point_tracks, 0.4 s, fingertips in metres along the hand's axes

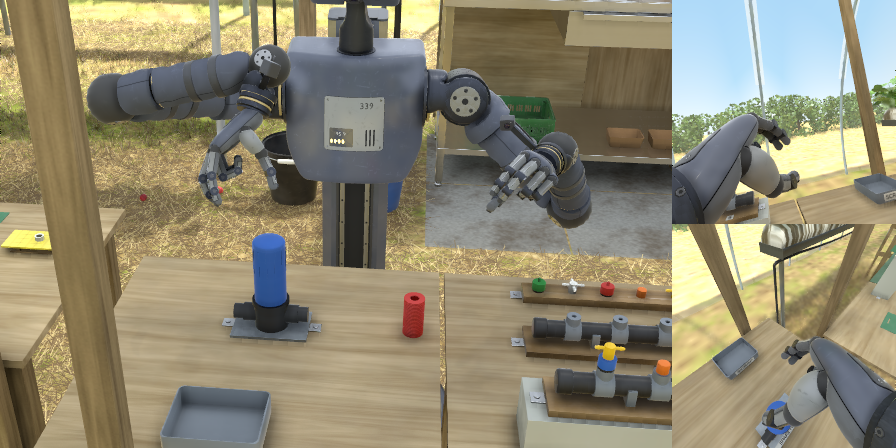R -153 -57 1422, 29 96 -2, -94 28 -20, 81, tips 15 -1 124, 24 95 125, 6 95 125, -10 40 66, -21 39 60. L 263 -41 1394, -67 69 -27, -3 34 94, 40, tips 15 -20 124, 23 -74 125, 6 -74 125, -10 -40 66, -21 -39 59. Base. Camera 930, 0 -87 -49
0: (222.9, 120.3, 1.425)
1: (272.3, 180.7, 1.433)
2: (214.1, 197.1, 1.412)
3 thumb: (0.015, -0.001, 0.124)
4 index: (0.024, 0.095, 0.125)
5 middle: (0.006, 0.095, 0.125)
6 ring: (-0.010, 0.040, 0.066)
7 little: (-0.021, 0.039, 0.060)
10: (539.8, 149.1, 1.427)
11: (491.8, 204.5, 1.422)
12: (499.5, 191.2, 1.366)
13 thumb: (0.015, -0.020, 0.124)
14 index: (0.023, -0.074, 0.125)
15 middle: (0.006, -0.074, 0.125)
16 ring: (-0.010, -0.040, 0.066)
17 little: (-0.021, -0.039, 0.059)
base: (0.000, 0.000, 0.000)

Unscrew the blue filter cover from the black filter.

0: (254.0, 146.8, 1.417)
1: (290.6, 210.3, 1.467)
2: (231.8, 217.4, 1.455)
3 thumb: (0.015, -0.002, 0.124)
4 index: (0.024, 0.095, 0.126)
6 ring: (-0.010, 0.041, 0.066)
10: (511.5, 148.7, 1.409)
11: (481.6, 217.6, 1.420)
12: (468.8, 202.1, 1.370)
13 thumb: (0.015, -0.017, 0.124)
14 index: (0.024, -0.075, 0.125)
15 middle: (0.007, -0.076, 0.125)
16 ring: (-0.010, -0.041, 0.066)
17 little: (-0.021, -0.039, 0.060)
